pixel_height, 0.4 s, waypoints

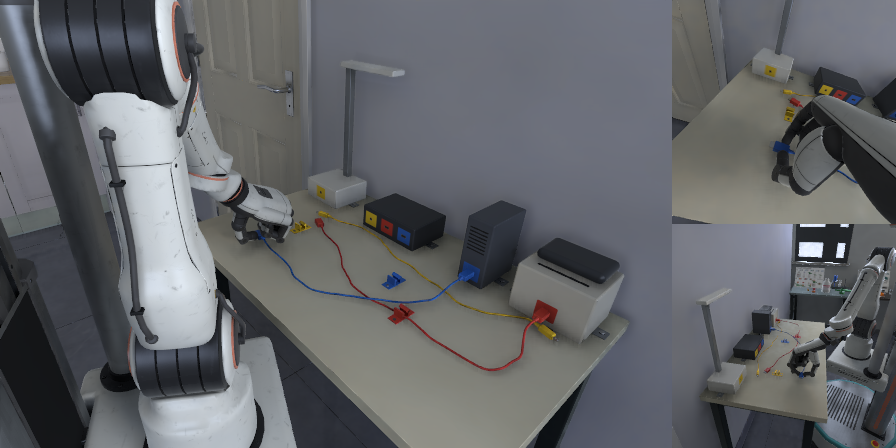R -169 518 868, -16 95 26, 85 0 53, 3, tips 24 48 154, 26 82 156, 9 63 90, -14 59 80, -31 59 73. Base. Camera 530, 1 48 88, 100 -2 0

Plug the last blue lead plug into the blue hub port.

R291234036500547500497t500504499i500495497m500501500r500502500l500500500 B500500500
